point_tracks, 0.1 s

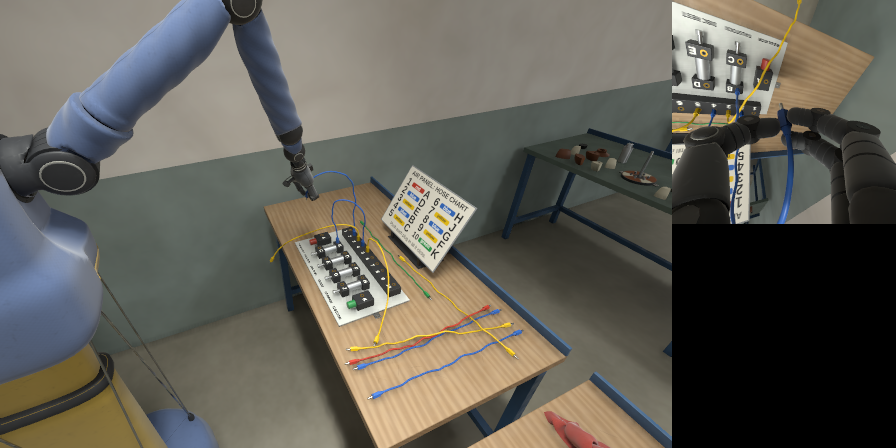R -116 -128 1408, 11 49 86, -60 -66 45, 3, tips 0 -16 159, 15 13 162, -15 8 160. Base. Camera 1847, -2 -82 -57
0: (301.5, 175.1, 1.304)
1: (308.9, 194.4, 1.402)
2: (305.7, 190.9, 1.413)
3: (0.000, -0.016, 0.159)
4: (0.015, 0.013, 0.162)
5: (-0.015, 0.008, 0.160)
base: (0.000, 0.000, 0.000)

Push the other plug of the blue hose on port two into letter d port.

0: (314.0, 177.5, 1.279)
1: (321.2, 196.4, 1.378)
2: (318.2, 193.6, 1.387)
3: (0.000, -0.014, 0.159)
4: (0.015, 0.008, 0.159)
